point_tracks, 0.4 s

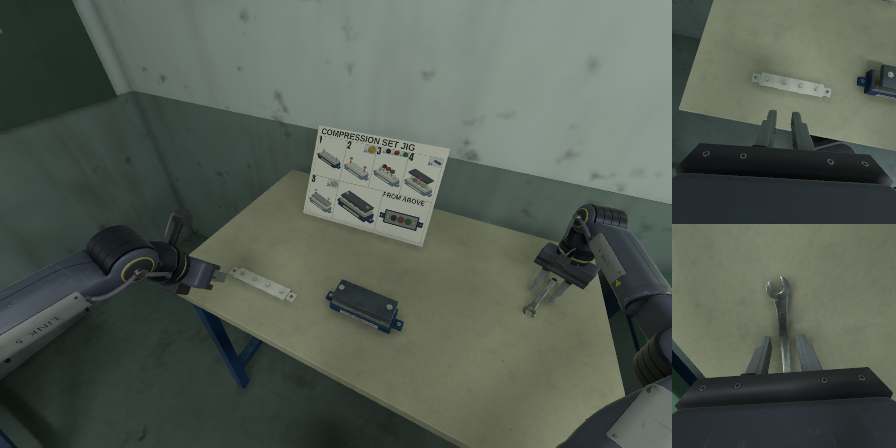R 539 175 749, -11 81 58, -63 -50 59, 34. L -261 110 624, 20 29 94, 94 22 -27, 20. Base. Camera 646, 0 -76 -65
0: (570.2, 256.2, 0.680)
1: (554.7, 297.5, 0.733)
2: (532.7, 284.2, 0.765)
10: (174.1, 265.4, 0.512)
11: (221.6, 276.7, 0.619)
12: (206.5, 271.7, 0.629)
base: (0.000, 0.000, 0.000)

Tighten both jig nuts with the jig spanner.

0: (568.4, 258.9, 0.686)
1: (553.0, 299.5, 0.740)
2: (531.3, 286.2, 0.771)
10: (174.1, 265.4, 0.512)
11: (221.6, 276.7, 0.619)
12: (206.4, 271.7, 0.629)
